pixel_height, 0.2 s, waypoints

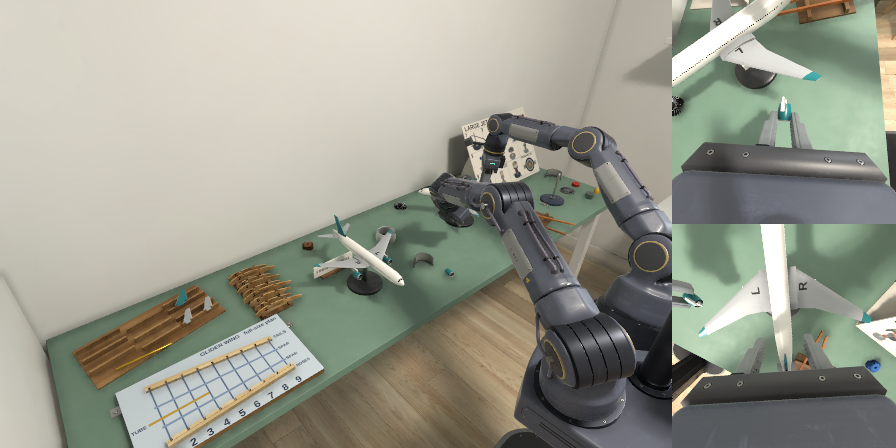R 512 693 1353, -9 100 2, 24 0 97, 55. L 394 754 1210, 39 80 46, 59 17 -79, 18. Base. Camera 848, -1 53 85, 100 1 0

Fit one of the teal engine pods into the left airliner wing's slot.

R481185148 L456220094500500500494 B500500500
